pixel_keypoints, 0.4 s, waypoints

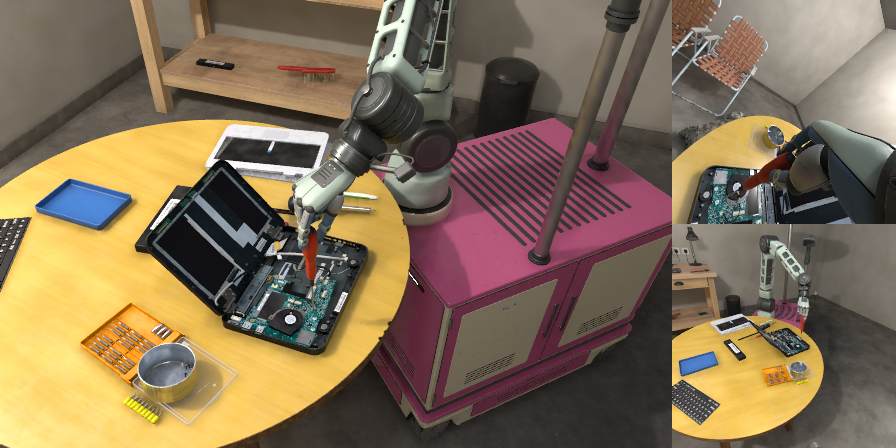R -32 18 841, -16 78 60, -79 26 -55, 3, tips 13 32 104, 16 61 108, 5 34 54, -8 32 49, -18 32 45. Camera 1523, 0 -75 -66

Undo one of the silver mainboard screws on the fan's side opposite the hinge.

R488417503482515501473520503t501513495i500486498m500500500r500500500l500500500
